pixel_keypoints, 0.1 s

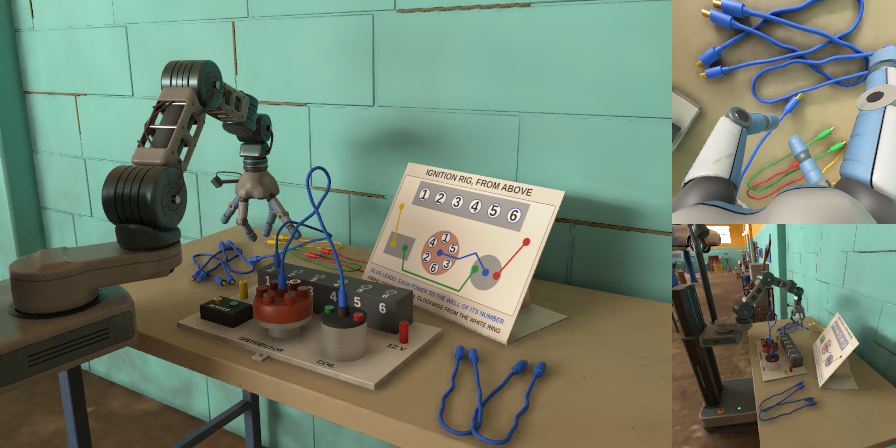R -191 22 1630, 2 96 27, 61 -23 76, 25, tips 0 -22 157, 124 0 138, 0 22 157, -124 0 138. Base. Camera 529, -2 -96 -27

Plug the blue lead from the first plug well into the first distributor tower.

R420444503417518503428511504t500500500i500500500m500499500r501500501 B500500500
